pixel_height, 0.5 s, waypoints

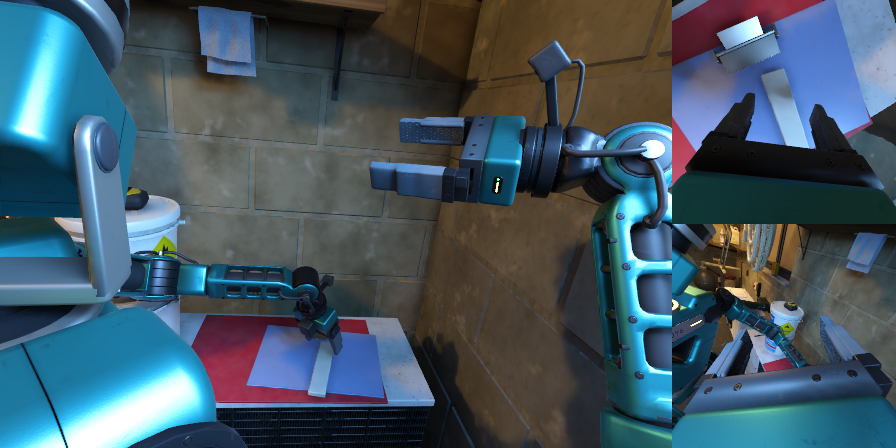R 73 36 385, -89 7 45, 38 -42 82, 94. L 20 552 713, 26 92 30, 82 -4 -58, 77. Camera 621, 3 32 95, 100 -9 0

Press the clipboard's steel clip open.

L323328068506542494508
